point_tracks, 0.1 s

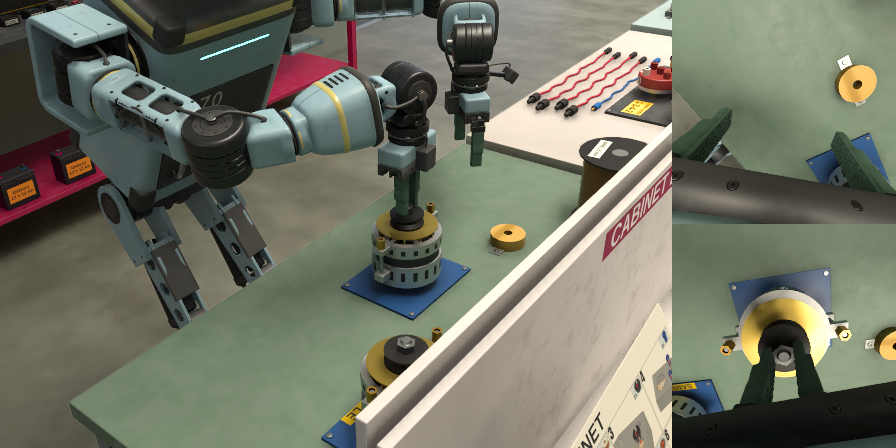R 121 -34 1270, 4 86 51, 58 -44 69, 21. L 258 -152 1462, 5 85 52, 11 51 -85, 110. Base. Camera 784, -5 -86 -51
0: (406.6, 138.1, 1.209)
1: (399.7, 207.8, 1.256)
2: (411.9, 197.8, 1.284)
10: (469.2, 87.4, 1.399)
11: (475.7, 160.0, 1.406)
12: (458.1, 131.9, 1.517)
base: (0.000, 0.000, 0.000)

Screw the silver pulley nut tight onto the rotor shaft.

0: (406.7, 137.5, 1.207)
1: (401.7, 204.1, 1.264)
2: (411.4, 200.7, 1.272)
10: (469.2, 87.7, 1.399)
11: (475.6, 160.4, 1.407)
12: (458.0, 132.1, 1.517)
